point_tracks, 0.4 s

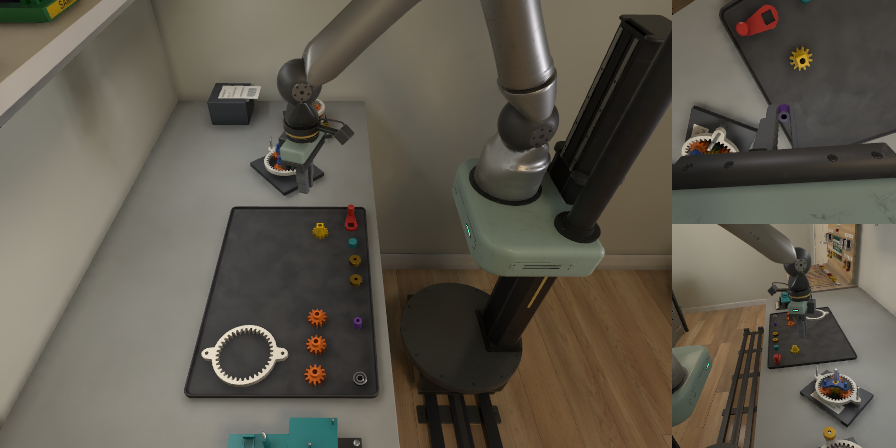R -63 -83 864, 0 71 70, -33 66 -67, 12. Base. Camera 662, 1 -71 -71
0: (301.7, 133.8, 0.780)
1: (307.7, 178.8, 0.875)
2: (301.7, 188.1, 0.853)
base: (0.000, 0.000, 0.000)

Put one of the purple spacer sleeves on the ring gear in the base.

0: (283.9, 102.1, 0.833)
1: (290.2, 149.3, 0.924)
2: (286.5, 154.2, 0.910)
